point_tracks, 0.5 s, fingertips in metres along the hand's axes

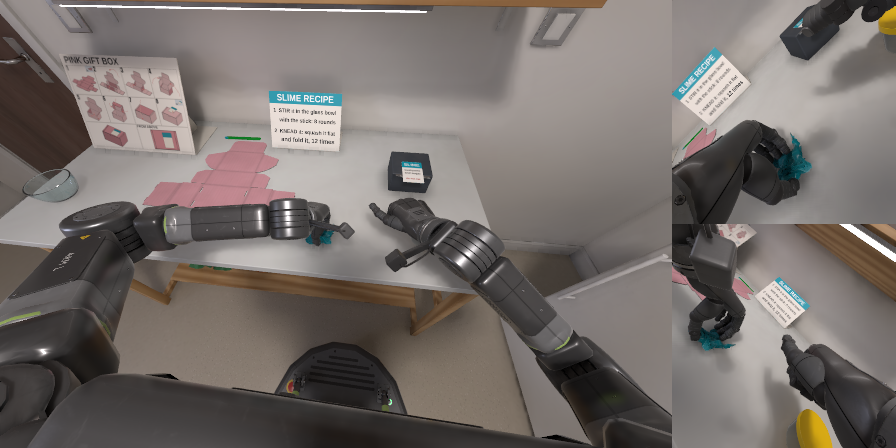R 134 10 545, -9 32 94, -29 -91 28, 0, tips 54 100 78, 23 46 56, 5 45 53, -12 42 47, -29 44 50. L -42 27 618, 0 59 81, -25 78 -57, 37, tips 15 -20 125, 21 -71 126, 4 -72 125, -13 -71 121, -28 -73 109. Base. Head 7 50. Camera 1332, -1 -58 -81
0: (409.8, 208.5, 0.432)
1: (391.5, 231.0, 0.542)
2: (388.5, 223.5, 0.548)
3 thumb: (0.054, 0.100, 0.078)
4 index: (0.023, 0.046, 0.056)
5 middle: (0.005, 0.045, 0.053)
6 ring: (-0.012, 0.042, 0.047)
7 little: (-0.029, 0.044, 0.050)
10: (316.8, 204.2, 0.521)
11: (316.7, 241.2, 0.602)
12: (322.7, 224.5, 0.634)
13 thumb: (0.015, -0.020, 0.125)
14 index: (0.021, -0.071, 0.126)
15 middle: (0.004, -0.072, 0.125)
16 ring: (-0.013, -0.071, 0.121)
17 little: (-0.028, -0.073, 0.109)
base: (0.000, 0.000, 0.000)
head: (0.123, 0.871)

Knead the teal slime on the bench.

0: (409.9, 208.5, 0.432)
1: (391.5, 231.0, 0.542)
2: (388.5, 223.5, 0.548)
3 thumb: (0.055, 0.100, 0.078)
4 index: (0.023, 0.048, 0.056)
5 middle: (0.005, 0.046, 0.052)
6 ring: (-0.012, 0.043, 0.046)
7 little: (-0.029, 0.044, 0.049)
10: (317.3, 202.7, 0.524)
11: (318.6, 235.4, 0.613)
12: (321.6, 227.2, 0.629)
13 thumb: (0.016, -0.037, 0.121)
14 index: (0.021, -0.059, 0.124)
15 middle: (0.004, -0.065, 0.123)
16 ring: (-0.013, -0.062, 0.121)
17 little: (-0.028, -0.064, 0.109)
